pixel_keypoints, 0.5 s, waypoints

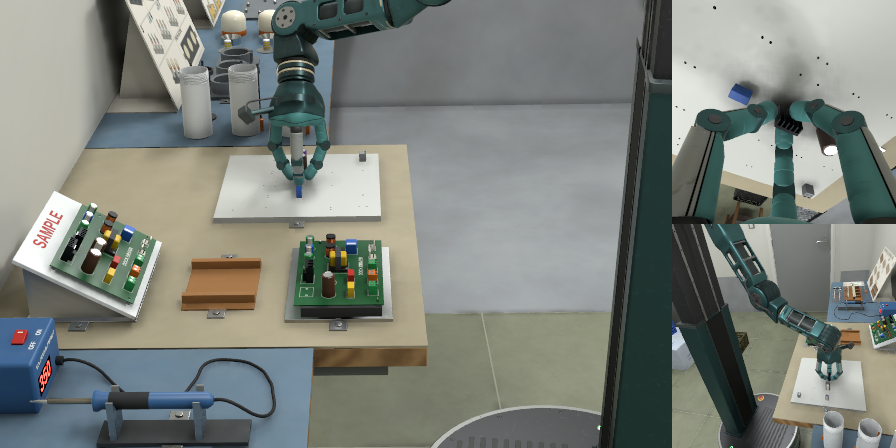R -61 -86 1865, 2 90 43, 2 -43 90, 15, tips 0 -16 152, 13 8 153, -14 8 154. Base. Camera 749, -2 -90 -43

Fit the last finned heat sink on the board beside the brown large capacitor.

R459285477461394481462387475t500500500i495496497m506496497 B500500500
